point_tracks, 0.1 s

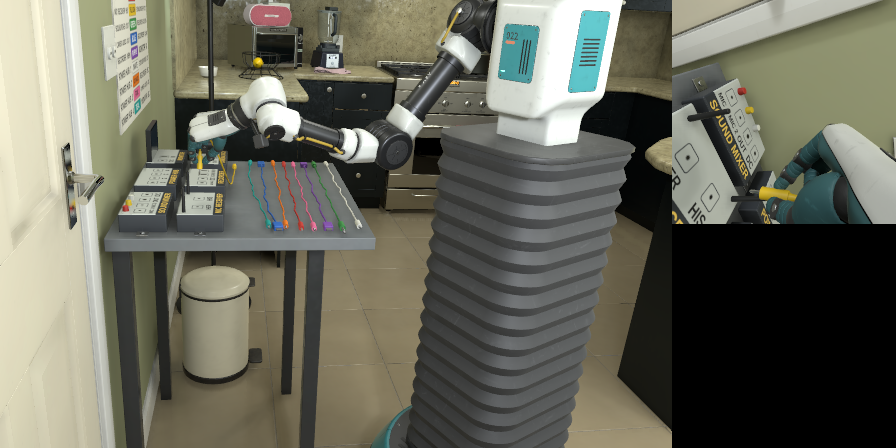R -306 -146 1369, -36 57 74, -92 -6 -40, 0, tips 15 36 124, 16 56 125, 7 45 62, -10 42 56, -22 42 51. Base. Camera 1338, 6 -94 -34
0: (210.2, 121.0, 1.280)
1: (203.6, 158.6, 1.373)
2: (194.6, 157.6, 1.365)
3: (0.015, 0.036, 0.124)
4: (0.016, 0.056, 0.125)
5: (0.007, 0.045, 0.062)
6: (-0.010, 0.042, 0.056)
7: (-0.022, 0.042, 0.051)
base: (0.000, 0.000, 0.000)

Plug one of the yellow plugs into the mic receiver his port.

0: (208.2, 137.8, 1.287)
1: (202.5, 169.9, 1.387)
2: (193.5, 169.1, 1.379)
3: (0.020, 0.063, 0.113)
4: (0.021, 0.031, 0.113)
6: (-0.010, 0.042, 0.057)
7: (-0.021, 0.041, 0.051)
